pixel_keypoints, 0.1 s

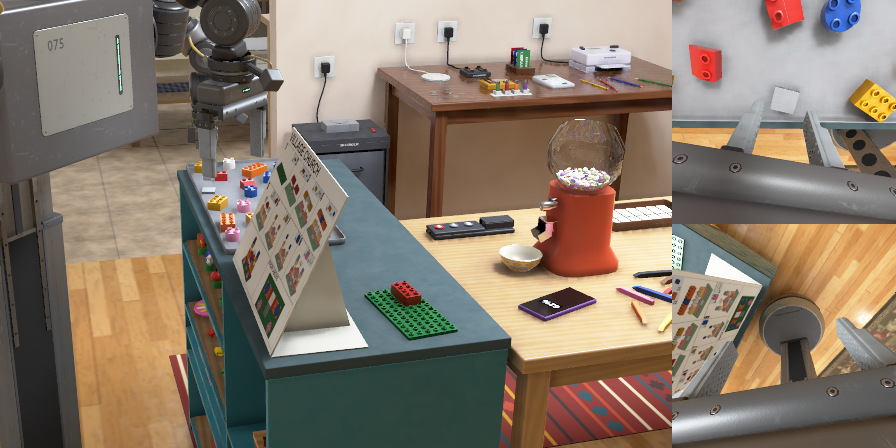R -151 -97 1476, -2 93 36, -51 30 -81, 110. L -309 -126 2401, -2 93 36, 6 36 -93, 44. Base. Camera 803, 2 -93 -36

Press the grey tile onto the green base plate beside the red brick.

R396282500 L371362503371440503373427503 B500500500
